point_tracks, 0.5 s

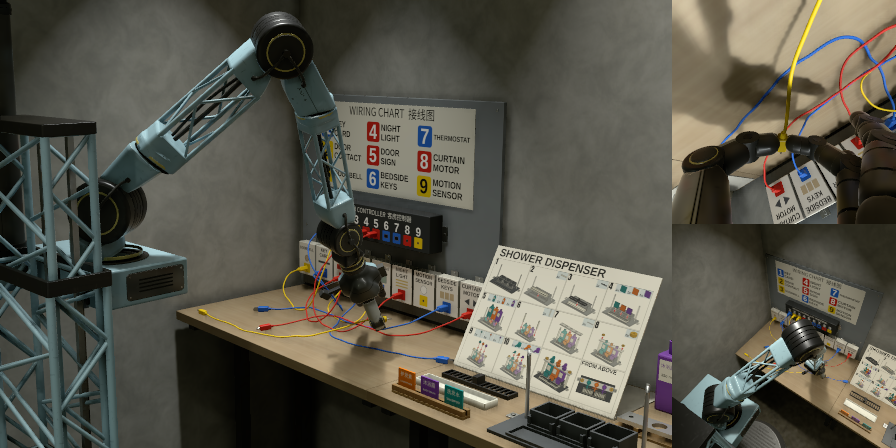R 103 234 2154, 34 75 56, -17 -54 83, 6, tips 0 -17 157, 30 94 176, 0 12 160, -30 94 176. Base. Camera 700, 0 -98 -18
0: (360.9, 283.1, 2.086)
1: (377.9, 321.4, 2.143)
2: (375.6, 314.7, 2.165)
3: (0.000, -0.017, 0.157)
4: (0.030, 0.094, 0.176)
5: (0.000, 0.012, 0.160)
6: (-0.030, 0.094, 0.176)
base: (0.000, 0.000, 0.000)

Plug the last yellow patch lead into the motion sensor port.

0: (379.7, 274.2, 2.158)
1: (390.4, 311.9, 2.219)
2: (385.6, 308.4, 2.234)
3: (0.000, 0.000, 0.146)
4: (0.030, 0.095, 0.177)
5: (0.000, -0.015, 0.142)
6: (-0.030, 0.094, 0.177)
